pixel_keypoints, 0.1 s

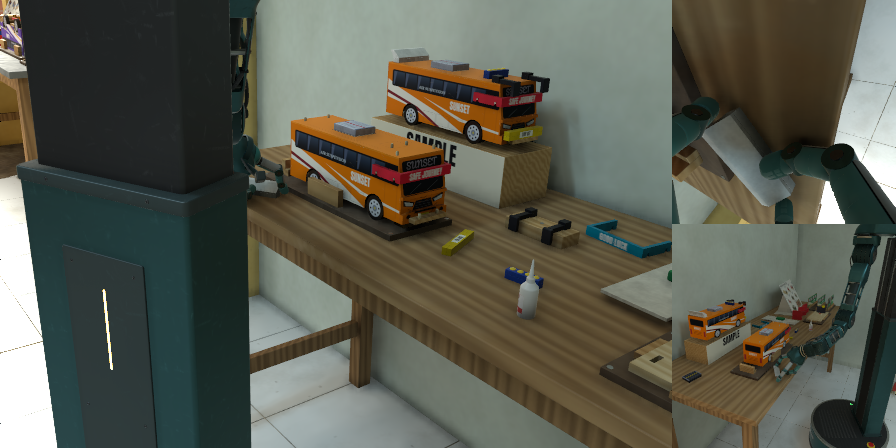R -175 -56 1477, 19 64 74, -97 26 3, 88, tips 0 -68 152, -10 -6 132, -66 38 152. Base. Camera 481, 3 -93 -36

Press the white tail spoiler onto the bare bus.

R398397500439449500391467500t500500500i500500500m501499500
